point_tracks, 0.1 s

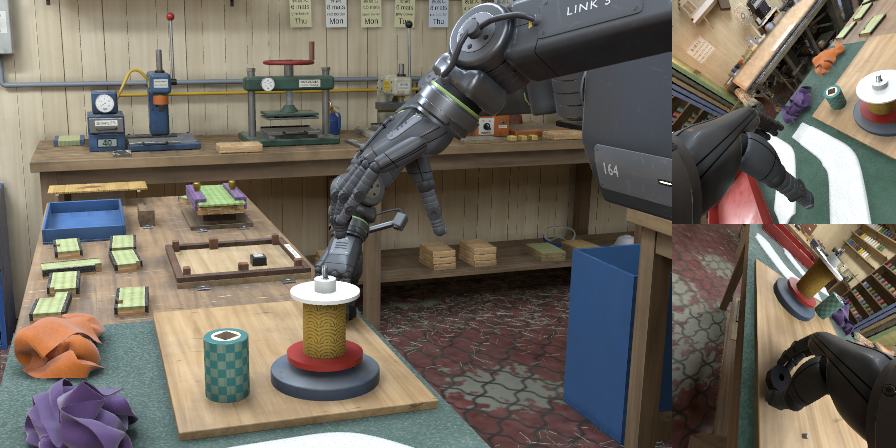R 16 137 1344, 0 97 22, -32 21 -92, 34, tips 13 16 105, 19 63 105, 5 63 105, -8 34 56, -18 33 50. L 55 2 857, 0 97 22, 100 1 -2, 81, tips 13 10 103, 18 -89 104, 3 -90 105, -11 -90 102, -24 -88 86. Base. Camera 459, 0 -97 -22
0: (345.3, 235.8, 1.317)
1: (350.1, 303.8, 1.369)
2: (339.6, 314.2, 1.319)
3: (0.013, 0.016, 0.105)
4: (0.019, 0.063, 0.105)
5: (0.005, 0.063, 0.105)
6: (-0.008, 0.034, 0.056)
7: (-0.018, 0.033, 0.050)
10: (391.1, 106.2, 0.830)
11: (439.0, 225.3, 0.855)
12: (339.8, 224.8, 0.858)
13: (0.013, 0.010, 0.103)
14: (0.018, -0.089, 0.104)
15: (0.003, -0.090, 0.105)
16: (-0.011, -0.090, 0.102)
17: (-0.024, -0.088, 0.086)
base: (0.000, 0.000, 0.000)

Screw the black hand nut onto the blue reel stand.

0: (345.4, 235.7, 1.317)
1: (349.4, 304.4, 1.366)
2: (340.4, 313.4, 1.323)
3: (0.013, 0.019, 0.105)
4: (0.019, 0.060, 0.105)
5: (0.005, 0.058, 0.105)
6: (-0.009, 0.034, 0.056)
10: (391.0, 106.3, 0.830)
11: (438.9, 225.4, 0.855)
12: (339.7, 224.8, 0.858)
